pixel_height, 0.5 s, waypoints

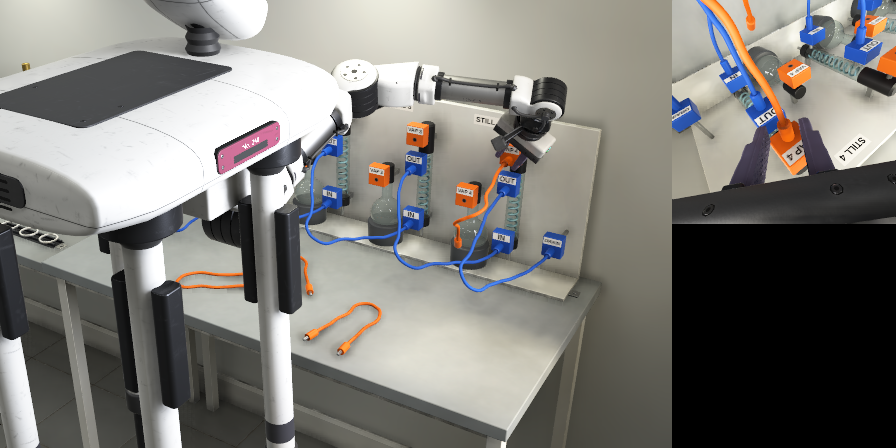R 366 672 1675, -14 78 61, -74 -49 45, 32. Base. Camera 999, 0 44 90, 100 -1 0

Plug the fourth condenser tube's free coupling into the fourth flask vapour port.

R463187311465471487500
